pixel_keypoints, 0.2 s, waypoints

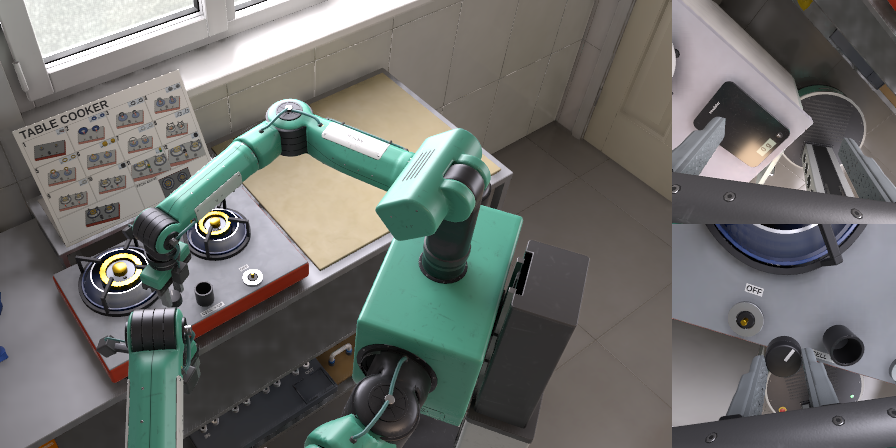R -350 150 1540, -3 66 75, 42 -67 61, 34. L -267 296 1204, -3 66 75, 36 -69 63, 110. Base. Camera 1428, 3 -66 -75

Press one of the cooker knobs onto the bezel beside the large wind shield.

R314570498321626504325614492 L330707500 B500500500
